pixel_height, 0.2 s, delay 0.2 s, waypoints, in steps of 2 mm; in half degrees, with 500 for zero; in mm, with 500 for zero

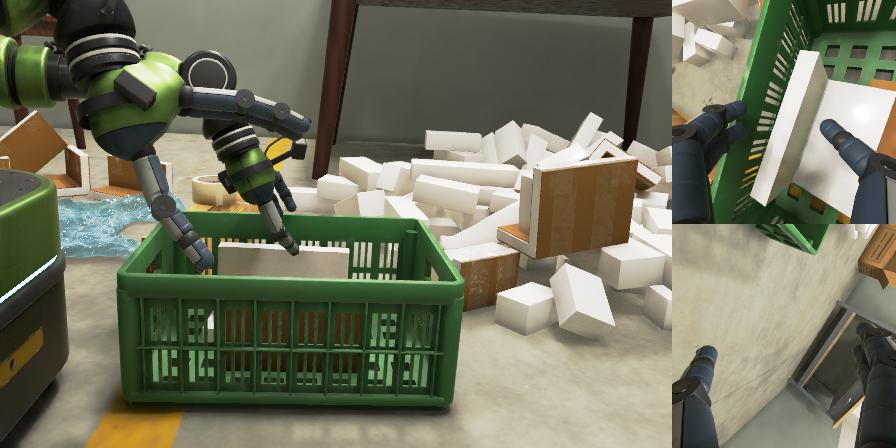R -74 118 544, 82 57 1, 49 -71 51, 126, tips 0 -75 146, 12 74 147, -12 75 147. L -62 250 899, 40 77 50, 22 45 -87, 69, tips 0 44 145, 12 -43 147, -12 -42 147. Camera 419, 1 26 96, 100 -5 0

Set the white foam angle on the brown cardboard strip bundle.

R246186150500499500500t500501500i500500500m500500500 L286225084500500500501i500500500
